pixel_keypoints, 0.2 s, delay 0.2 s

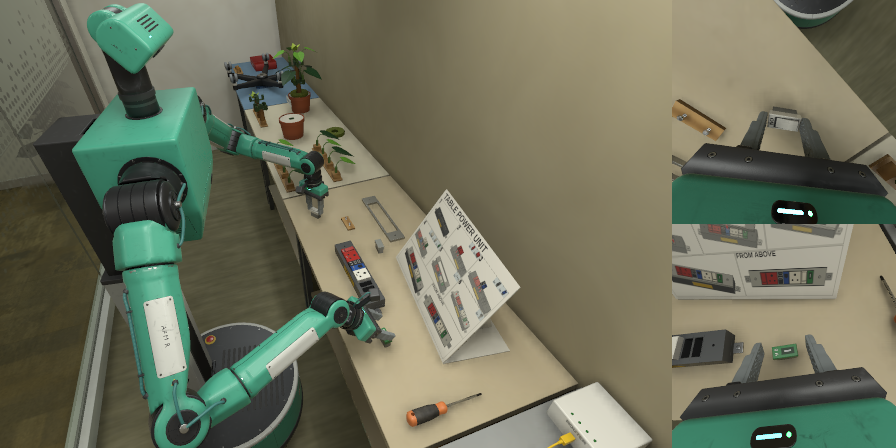R 128 274 1035, 68 36 64, 39 56 -73, 60. L -82 -60 1540, 3 78 62, -77 -38 51, 47. Base. Camera 942, -4 -78 -62

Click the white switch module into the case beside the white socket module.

R517637500 L477436497473471495484478500
